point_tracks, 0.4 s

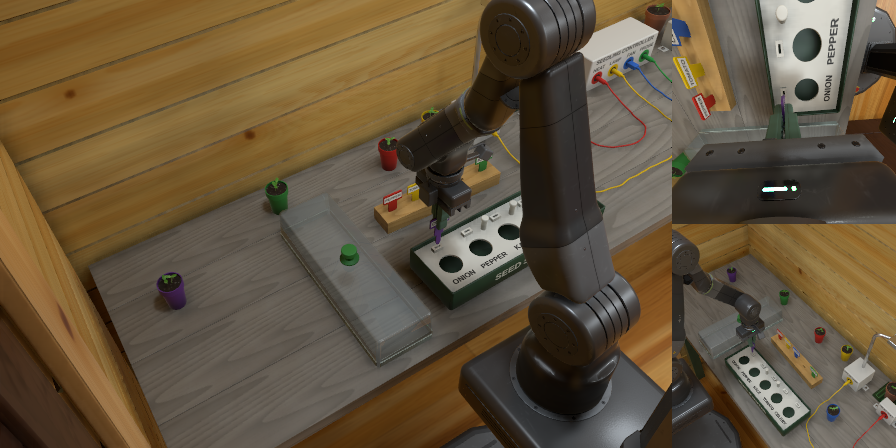R 206 -5 1282, 5 68 73, 52 60 -61, 2. Base. Camera 1077, -6 -68 -73
0: (442.8, 175.9, 1.195)
1: (435.3, 217.0, 1.289)
2: (442.2, 223.7, 1.275)
base: (0.000, 0.000, 0.000)

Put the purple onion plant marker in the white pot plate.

0: (442.4, 180.4, 1.203)
1: (435.2, 221.1, 1.296)
2: (441.5, 227.3, 1.284)
